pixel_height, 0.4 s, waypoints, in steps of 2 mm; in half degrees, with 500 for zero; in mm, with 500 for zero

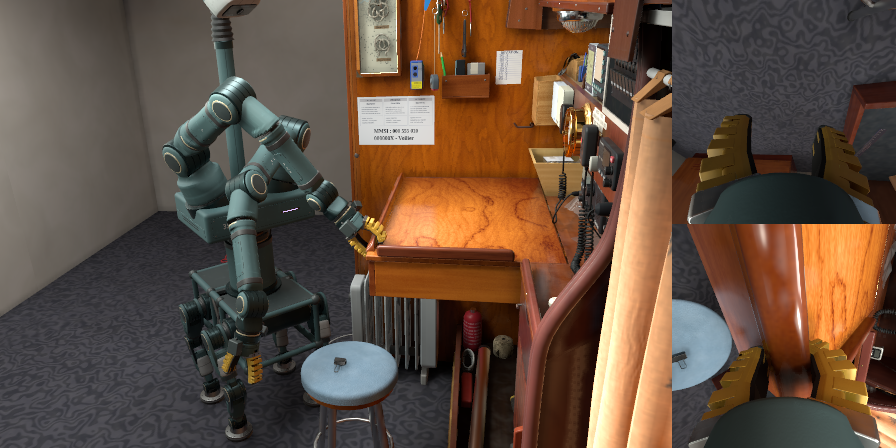R 73 611 1468, 70 70 -16, 68 -71 -15, 34. L -302 903 1317, -22 95 -21, 84 8 -54, 61. Camera 1410, -2 35 94, 100 5 0

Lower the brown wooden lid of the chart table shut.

R374243400499500499537 L240373254500500500499
